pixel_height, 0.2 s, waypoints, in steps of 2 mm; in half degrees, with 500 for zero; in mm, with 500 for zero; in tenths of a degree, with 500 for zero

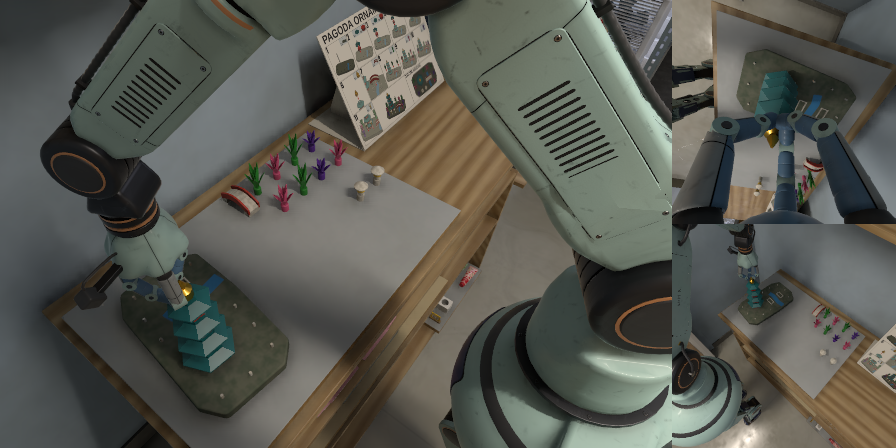R -229 530 342, 0 100 0, -61 0 79, 1, tips 0 -15 144, 4 -6 140, 1 3 139. Base. Camera 1516, 0 75 66, 100 0 0

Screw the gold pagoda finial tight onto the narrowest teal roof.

R171289494500561500505t500494503i500508506m492501507 B500500499
